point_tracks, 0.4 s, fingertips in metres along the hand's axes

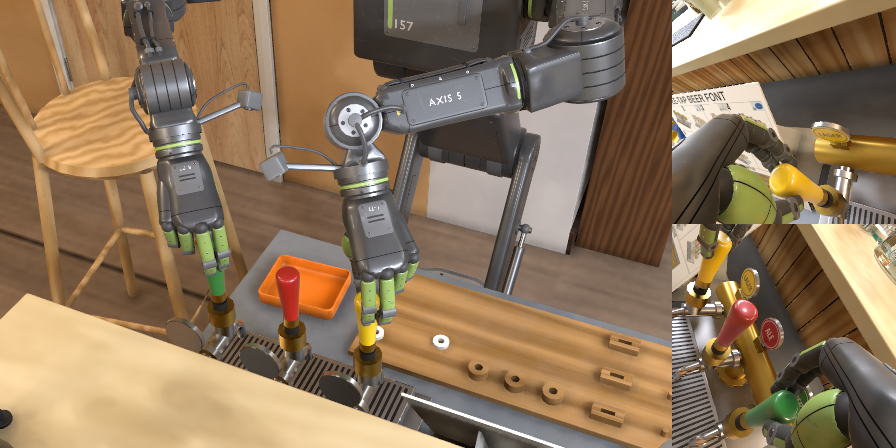R -162 40 1090, 2 76 65, 29 62 -73, 22, tips 16 28 124, 24 65 125, 7 65 125, -10 42 56, -22 42 51. L 39 97 1018, 2 76 65, -30 -61 73, 21, tips 15 -30 124, 24 -67 125, 6 -66 125, -10 -41 57, -22 -42 52. Base. Camera 985, -2 -76 -65
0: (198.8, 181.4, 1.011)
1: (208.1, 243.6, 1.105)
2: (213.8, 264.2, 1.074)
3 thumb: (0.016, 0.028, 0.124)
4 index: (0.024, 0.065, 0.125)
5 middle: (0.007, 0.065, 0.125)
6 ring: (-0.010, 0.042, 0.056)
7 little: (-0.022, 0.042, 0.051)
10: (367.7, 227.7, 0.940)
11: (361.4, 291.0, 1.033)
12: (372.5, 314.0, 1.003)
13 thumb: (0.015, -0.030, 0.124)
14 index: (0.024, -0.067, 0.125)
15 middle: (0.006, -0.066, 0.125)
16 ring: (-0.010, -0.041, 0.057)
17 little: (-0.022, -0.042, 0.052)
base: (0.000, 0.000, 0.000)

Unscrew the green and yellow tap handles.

0: (198.9, 181.1, 1.012)
1: (204.8, 248.2, 1.099)
2: (217.1, 259.5, 1.081)
3 thumb: (0.016, 0.029, 0.124)
6 ring: (-0.010, 0.041, 0.056)
7 little: (-0.021, 0.041, 0.052)
10: (366.3, 226.8, 0.941)
11: (358.2, 295.3, 1.026)
12: (373.8, 307.8, 1.010)
13 thumb: (0.015, -0.032, 0.123)
15 middle: (0.006, -0.065, 0.125)
16 ring: (-0.010, -0.041, 0.056)
17 little: (-0.021, -0.042, 0.051)
